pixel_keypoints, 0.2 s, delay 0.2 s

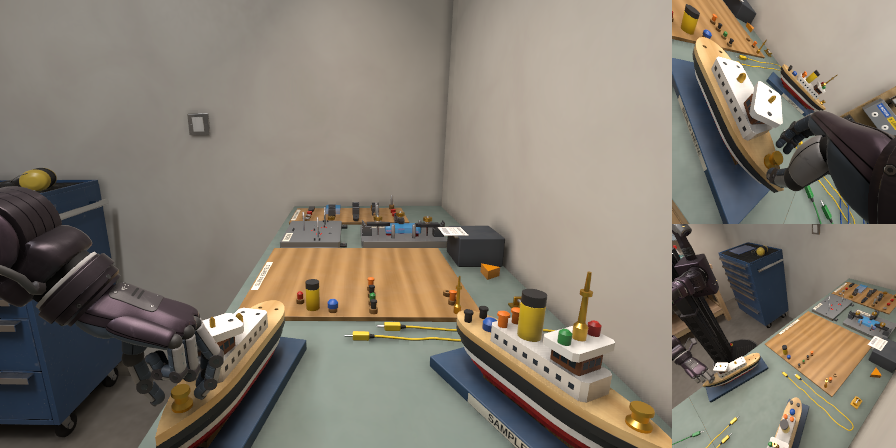R -152 158 380, 12 97 22, 97 -17 19, 27, tips 12 19 104, 20 59 105, 5 59 106, -9 35 53, -18 33 49. Base. Camera 357, -1 -97 -26

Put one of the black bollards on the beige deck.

R312493475311686476369668479t500500501i500500500m500500500r500499501l500500500
